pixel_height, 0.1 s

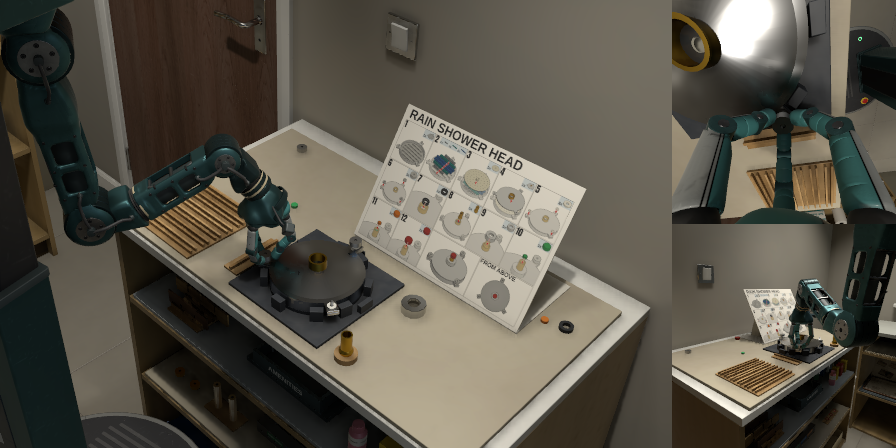R -107 1100 1327, 0 100 0, -100 0 -7, 19, tips 0 -19 152, 14 8 152, -16 9 152. Base. Camera 1171, 2 61 79, 100 -3 0

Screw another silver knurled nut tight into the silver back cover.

R264252072500500500498t500528483i467481473m536480471 B500500500
